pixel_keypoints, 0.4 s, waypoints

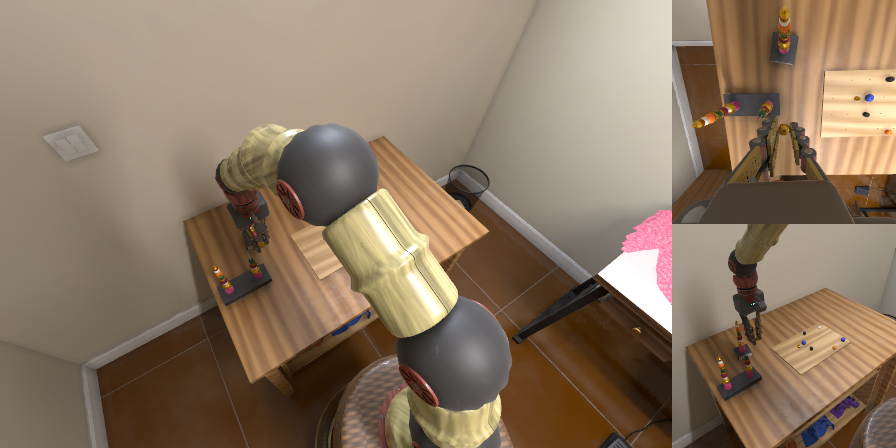R -225 51 906, 0 58 81, 83 -46 33, 18. Base. Camera 977, 0 -58 -81

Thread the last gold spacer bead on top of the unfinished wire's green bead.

R398496487404536490414529486 B500500500
